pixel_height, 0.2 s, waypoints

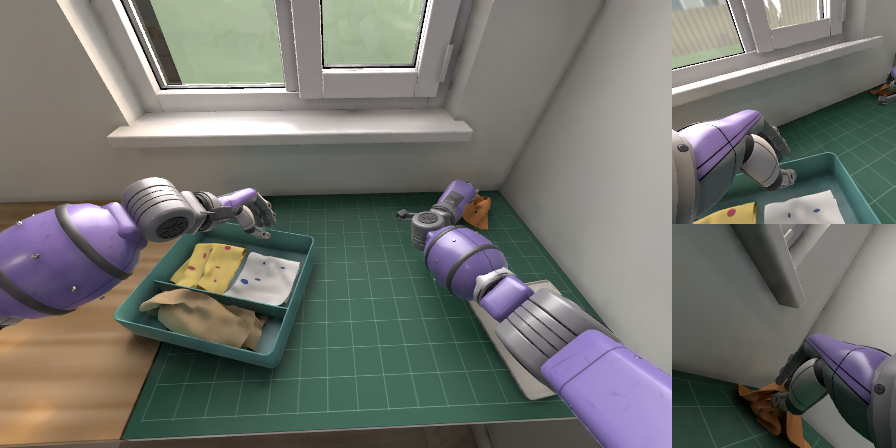R 341 454 555, 53 64 55, 44 -77 46, 12, tips 15 30 124, 21 57 126, 4 58 125, -13 55 122. L -148 397 387, 39 92 10, -8 14 -99, 20, tips 15 -29 124, 21 -64 125, 4 -65 125, -12 -65 122. Base. Head 2 45. Camera 514, 0 71 71, 100 0 0

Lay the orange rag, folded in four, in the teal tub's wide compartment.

R457199059500500500491t500504500i500494499m500495500r500494500 Lt500500500i500500500m500500500r500500499 B500500500 E499500
